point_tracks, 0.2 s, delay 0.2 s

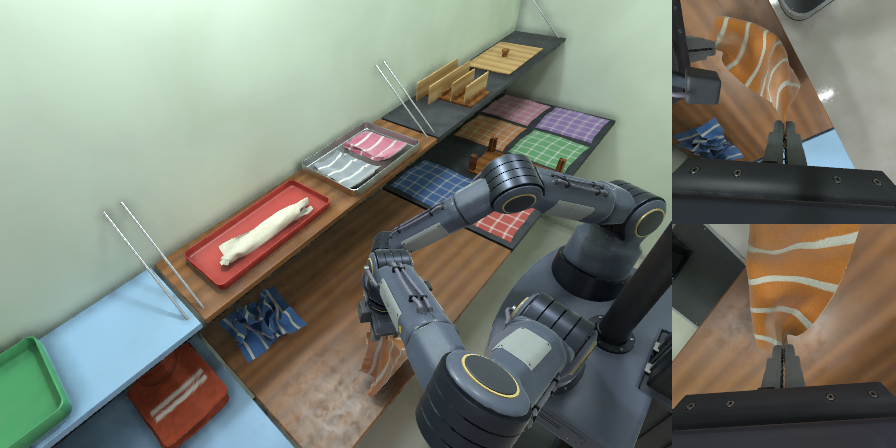R 140 233 1032, 10 77 63, -99 12 0, 2. L 87 245 829, -5 74 67, 17 67 -72, 2. Base. Camera 1013, -10 -72 -69
0: (385.2, 277.9, 0.956)
1: (389.7, 307.0, 1.032)
2: (381.7, 307.9, 1.032)
10: (381.4, 301.2, 0.748)
11: (375.4, 337.9, 0.821)
12: (372.9, 329.1, 0.836)
base: (0.000, 0.000, 0.000)

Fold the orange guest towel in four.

0: (399.0, 253.2, 0.947)
1: (400.8, 284.8, 1.022)
2: (393.4, 284.4, 1.025)
10: (372.3, 285.8, 0.762)
11: (371.3, 321.9, 0.838)
12: (367.6, 314.7, 0.852)
